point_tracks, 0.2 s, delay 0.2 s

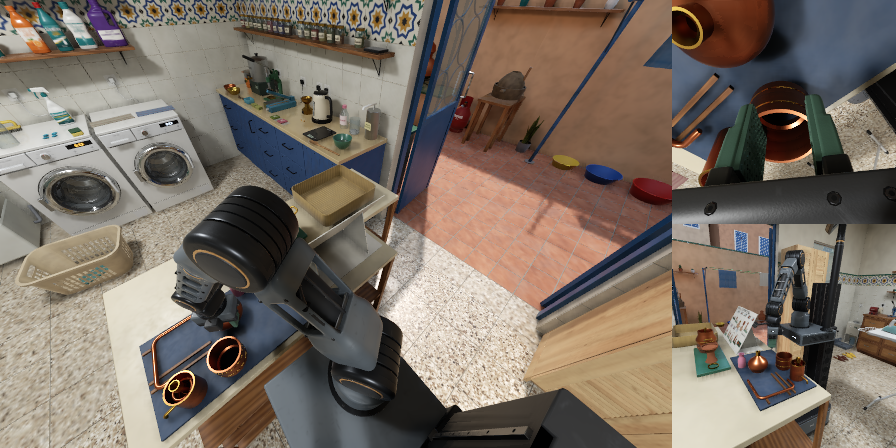R -310 275 639, 0 67 74, 99 -12 10, 34. Base. Camera 1613, 0 -70 -72
0: (208.6, 302.2, 0.550)
1: (216.6, 320.9, 0.636)
2: (236.2, 317.8, 0.642)
base: (0.000, 0.000, 0.000)

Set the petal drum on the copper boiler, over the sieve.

0: (182.3, 336.2, 0.512)
1: (193.9, 353.1, 0.595)
2: (215.3, 348.5, 0.602)
